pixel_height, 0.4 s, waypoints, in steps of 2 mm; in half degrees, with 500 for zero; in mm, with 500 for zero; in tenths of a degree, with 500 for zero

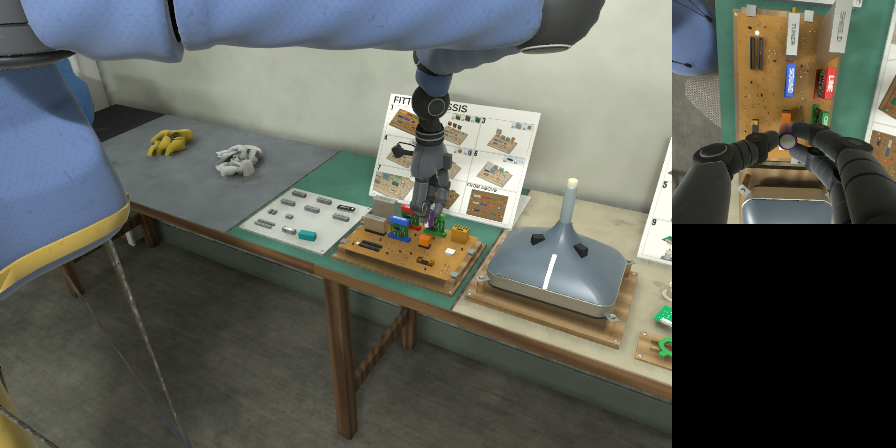R 172 628 1036, 1 100 2, 54 -3 84, 12, tips 0 -17 174, 15 18 177, -15 17 177. Base. Camera 1520, -3 53 85, 100 6 0

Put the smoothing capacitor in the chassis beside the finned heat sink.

R449228430500500499488t500520490i500482493m500482493
